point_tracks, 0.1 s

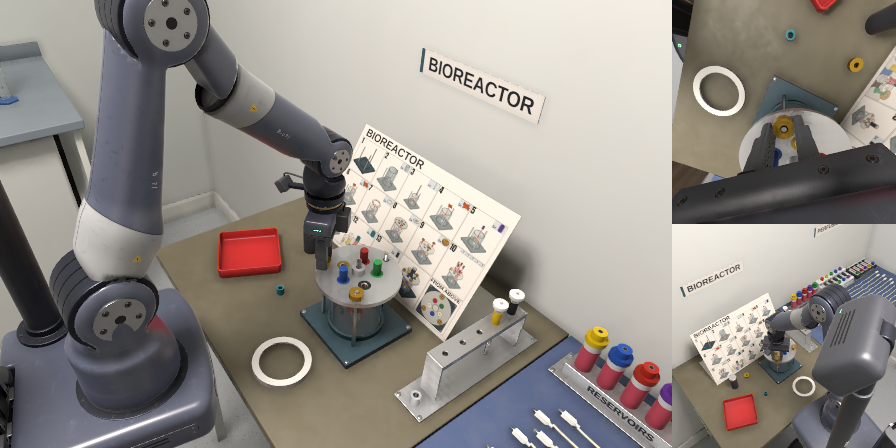R -22 63 929, -2 80 60, 22 -58 78, 25. Base. Camera 772, 2 -80 -60
0: (323.6, 204.0, 0.857)
1: (320.2, 264.4, 0.911)
2: (325.8, 249.2, 0.946)
base: (0.000, 0.000, 0.000)

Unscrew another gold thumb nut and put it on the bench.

0: (324.3, 204.7, 0.858)
1: (320.9, 268.0, 0.906)
2: (325.2, 247.2, 0.953)
